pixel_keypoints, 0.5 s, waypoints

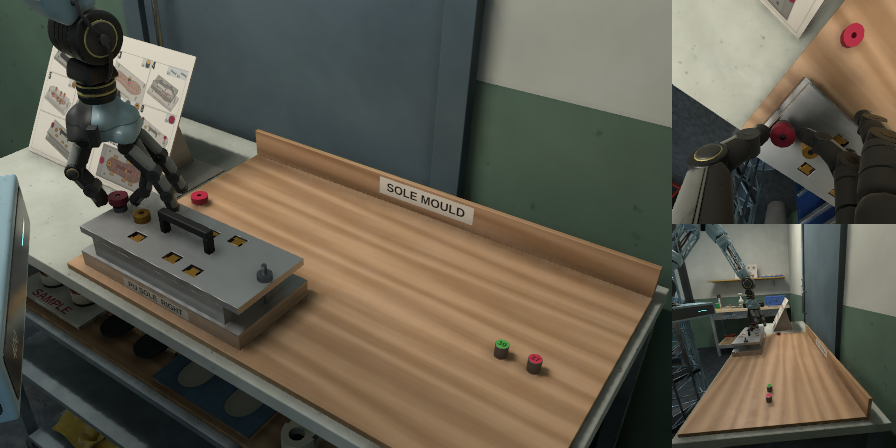R -368 -51 1190, 1 83 55, 100 -1 1, 35, tips 0 -31 176, 30 100 174, 0 27 178, -30 96 175. Base. Camera 729, 0 -84 -55

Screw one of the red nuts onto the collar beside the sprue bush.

R270357501270465482295441519t500498500i500521486m500504500r500519489 B500500500
